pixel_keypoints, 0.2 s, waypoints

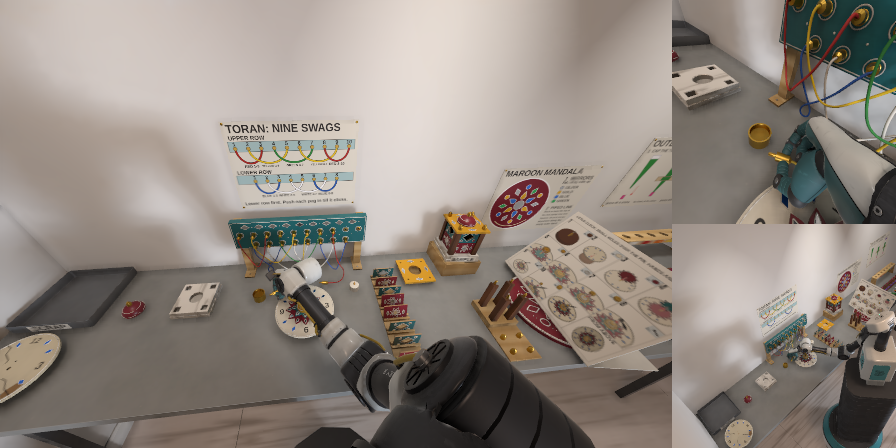R -218 255 818, -36 85 38, -46 -51 72, 2, tips 18 34 106, 18 57 108, 7 45 64, -10 41 57, -22 41 52. Base. Head -45 35. Camera 717, 0 -82 -58

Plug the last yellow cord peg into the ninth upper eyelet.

R448559472438601476437597467t500504498i501495497m500500500r500501500l500500500
